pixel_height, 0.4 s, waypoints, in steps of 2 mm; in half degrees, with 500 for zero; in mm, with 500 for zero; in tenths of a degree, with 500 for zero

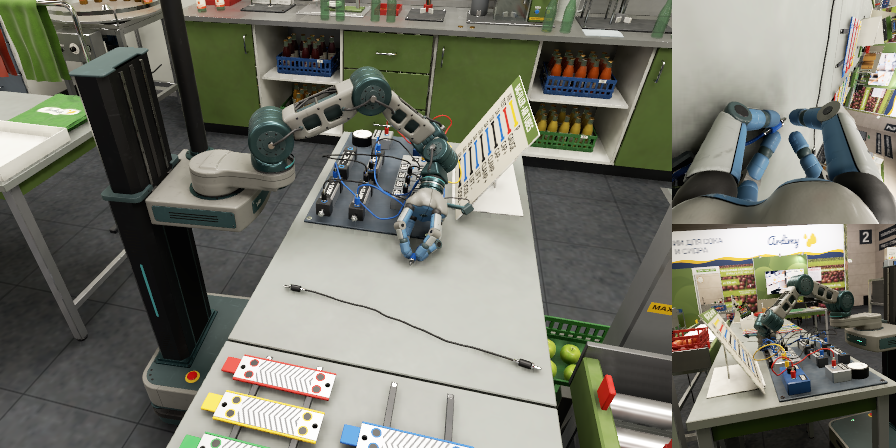R 181 709 866, -31 57 -76, -82 -57 -10, 24, tips 0 -21 155, 23 0 156, 0 23 156, -20 0 155. Base. Camera 1584, 0 59 81, 100 1 0

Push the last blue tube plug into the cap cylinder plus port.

R413250439501500501476t500507496i484500492m500485492r514500493
